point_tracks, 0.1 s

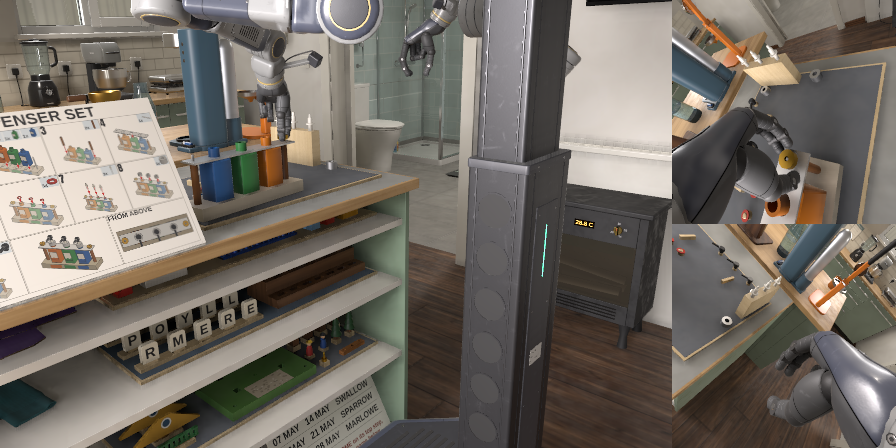R 222 -417 1546, 3 95 31, -87 -13 48, 34, tips 15 22 124, 24 72 126, 6 71 125, -10 40 66, -21 39 59. L -126 -214 1343, 3 95 31, 2 31 -95, 30, tips 15 -24 124, 24 -70 125, 7 -69 125, -10 -40 65, -22 -40 56. Base. Camera 1247, -3 -95 -32
0: (417.1, 23.4, 1.508)
1: (425.9, 70.0, 1.533)
2: (407.2, 70.0, 1.559)
3: (0.015, 0.022, 0.124)
4: (0.024, 0.072, 0.126)
5: (0.006, 0.071, 0.125)
6: (-0.010, 0.040, 0.066)
7: (-0.021, 0.039, 0.059)
10: (278.7, 80.5, 1.307)
11: (281.2, 134.3, 1.319)
12: (282.7, 131.0, 1.367)
13: (0.015, -0.024, 0.124)
14: (0.024, -0.070, 0.125)
15: (0.007, -0.069, 0.125)
16: (-0.010, -0.040, 0.065)
17: (-0.022, -0.040, 0.056)
base: (0.000, 0.000, 0.000)

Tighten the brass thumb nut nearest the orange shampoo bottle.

0: (417.0, 23.3, 1.508)
1: (425.8, 70.0, 1.533)
2: (407.1, 70.0, 1.559)
7: (-0.021, 0.039, 0.058)
10: (278.7, 80.3, 1.307)
11: (284.4, 133.9, 1.321)
12: (279.1, 131.0, 1.366)
16: (-0.010, -0.040, 0.066)
17: (-0.022, -0.040, 0.058)
